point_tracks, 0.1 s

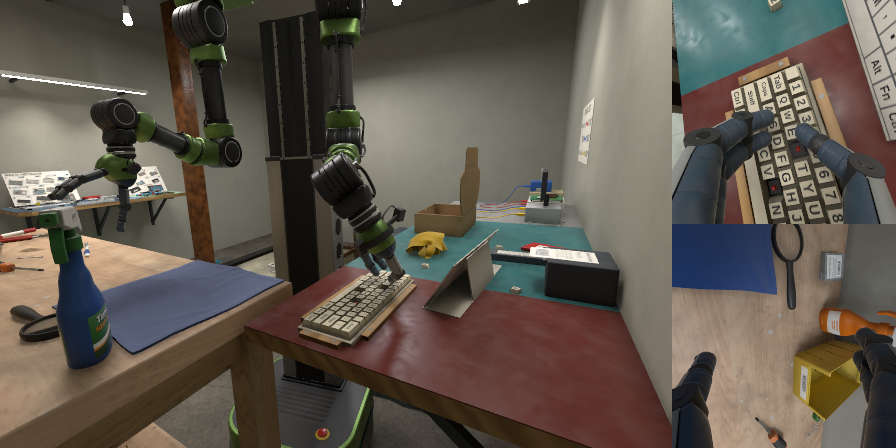R -556 -29 738, -24 88 -40, -36 -47 -81, 126, tips 0 -75 146, 12 74 147, -12 74 147. L 105 103 692, 27 68 68, 59 44 -68, 20, tips 0 19 146, 12 -17 146, -12 -18 147. Base. Camera 296, -4 -98 -21
0: (118.3, 167.5, 0.787)
1: (120.0, 225.1, 0.797)
2: (57.8, 192.8, 0.679)
3: (0.000, -0.075, 0.146)
4: (0.012, 0.074, 0.147)
5: (-0.012, 0.074, 0.147)
10: (373.2, 234.2, 0.611)
11: (390.6, 276.3, 0.678)
12: (377.8, 266.2, 0.705)
13: (0.000, 0.019, 0.146)
14: (0.012, -0.017, 0.146)
15: (-0.012, -0.018, 0.147)
base: (0.000, 0.000, 0.000)

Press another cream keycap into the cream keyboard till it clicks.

0: (118.5, 167.4, 0.787)
1: (120.2, 224.9, 0.798)
2: (58.1, 192.7, 0.679)
10: (381.3, 223.4, 0.634)
11: (388.4, 274.5, 0.685)
12: (376.1, 265.1, 0.714)
14: (0.012, -0.018, 0.146)
15: (-0.012, -0.019, 0.146)
